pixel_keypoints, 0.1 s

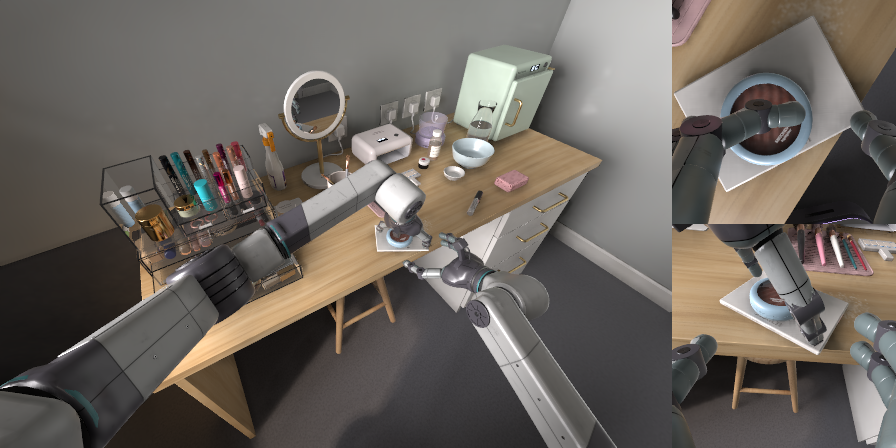R 228 70 726, -42 -28 87, 84 -49 25, 101, tips 0 -60 146, 12 59 147, -12 59 147. L 187 31 794, 24 35 91, 84 38 -37, 74, tips 0 59 145, 12 5 132, -12 -69 148. Camera 621, -5 -71 -70

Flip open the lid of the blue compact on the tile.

R618562531565551529598518524t500505500i500496500m500496500 L561484494584523484549494501t500497500i500449515m500512499
